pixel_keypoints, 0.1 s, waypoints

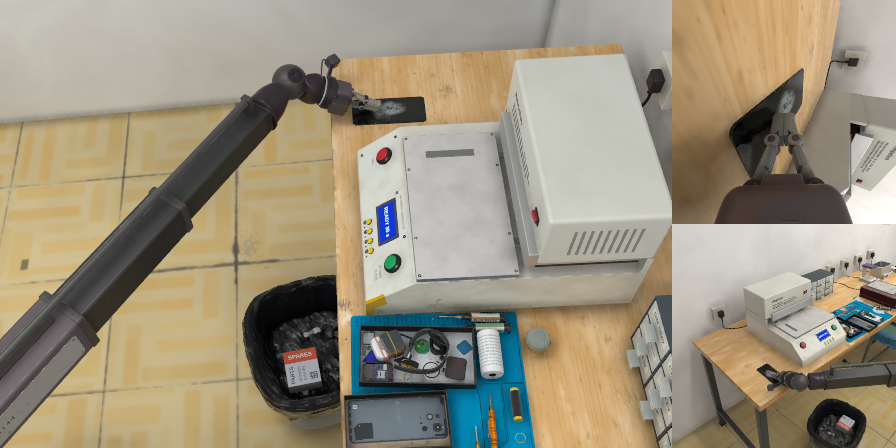R 84 -254 1721, 92 20 34, 39 -52 -76, 0. Camera 2067, -5 -55 -84

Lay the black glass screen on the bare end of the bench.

R493301501542328501546319501
